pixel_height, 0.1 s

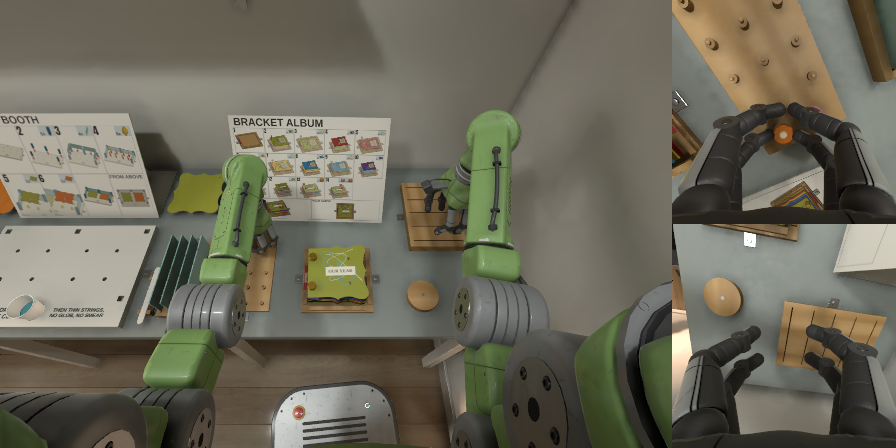R 253 613 414, -9 100 -2, -18 0 98, 50, tips 19 -33 147, 18 33 147, -18 33 147, -18 -33 147. L -218 740 411, -9 98 -15, -87 0 50, 1, tips 18 11 143, 18 -6 142, -18 -19 146, -18 18 146. Base. Head -5 57. Camera 773, 0 84 54, 100 0 0

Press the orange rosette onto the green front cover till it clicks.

R439217160500500500499t500500500i500500500m500500500r500500500 L260243056500511500517t500506503i500488505m500501501r500499501 B500500500
